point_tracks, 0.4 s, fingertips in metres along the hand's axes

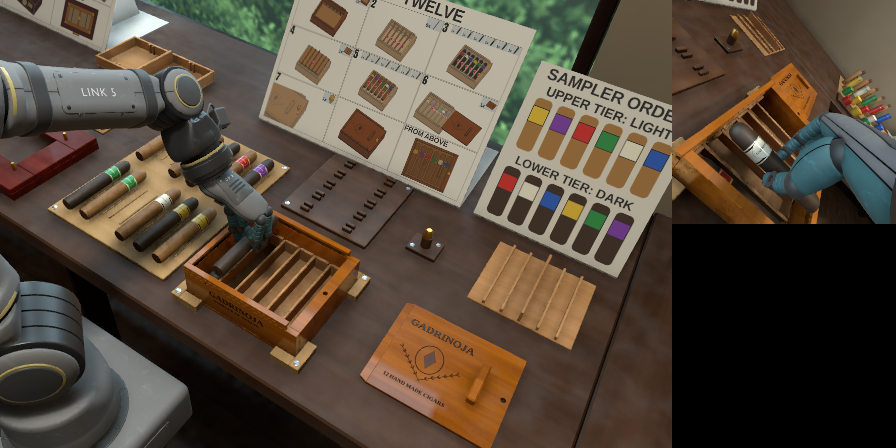R -119 23 797, -10 69 71, 84 44 -31, 8, tips 13 24 105, 13 52 105, 6 38 53. Base. Camera 656, 8 -70 -71
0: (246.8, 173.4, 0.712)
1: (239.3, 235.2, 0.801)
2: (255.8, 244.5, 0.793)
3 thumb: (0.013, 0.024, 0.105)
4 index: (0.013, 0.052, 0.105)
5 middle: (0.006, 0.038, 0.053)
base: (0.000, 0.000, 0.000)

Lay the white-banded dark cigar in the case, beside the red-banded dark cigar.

0: (247.7, 195.0, 0.736)
1: (242.1, 253.8, 0.825)
2: (253.4, 260.5, 0.818)
3 thumb: (0.014, 0.033, 0.103)
4 index: (0.014, 0.044, 0.103)
